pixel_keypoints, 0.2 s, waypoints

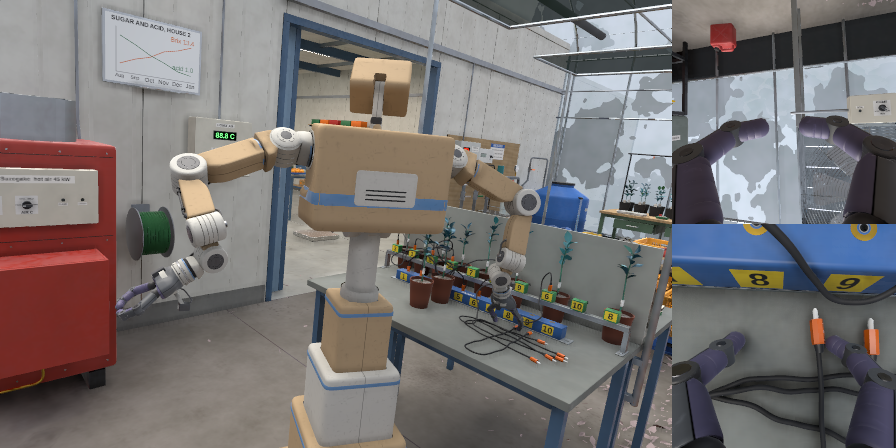R 639 372 1646, 30 82 49, 66 19 -73, 76, tips 0 -45 146, 0 47 146. L -486 195 970, -80 51 -33, 48 20 -85, 25, tips 0 21 130, 0 -20 131. Base. Camera 625, 9 -98 -18

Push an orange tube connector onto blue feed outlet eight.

R660609506657639496670647516t500518498i500470496 L331585500281634503280625497t500500500i500499500 B500500500
